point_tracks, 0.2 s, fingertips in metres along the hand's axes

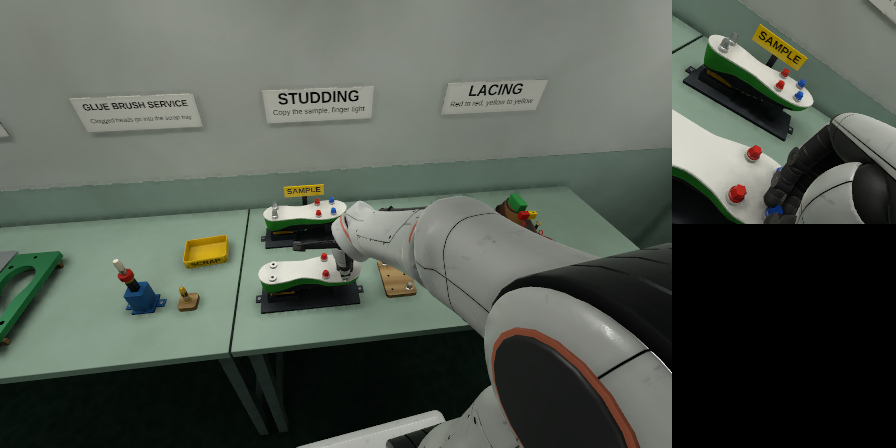R 23 116 797, 0 75 66, 1 -66 75, 3, tips 22 53 176, 34 78 178, 9 77 179, -14 60 80, -31 60 72. Base. Camera 761, 0 -75 -67
0: (345.3, 234.2, 0.718)
1: (344.1, 271.5, 0.789)
2: (344.0, 264.5, 0.806)
3 thumb: (0.022, 0.053, 0.176)
4 index: (0.034, 0.078, 0.178)
5 middle: (0.009, 0.077, 0.179)
6 ring: (-0.014, 0.060, 0.080)
7 little: (-0.031, 0.060, 0.072)
base: (0.000, 0.000, 0.000)

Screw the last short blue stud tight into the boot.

0: (344.7, 234.5, 0.718)
1: (343.0, 271.2, 0.790)
2: (344.1, 265.3, 0.805)
3 thumb: (0.022, 0.063, 0.173)
4 index: (0.033, 0.074, 0.176)
5 middle: (0.008, 0.070, 0.176)
6 ring: (-0.014, 0.060, 0.079)
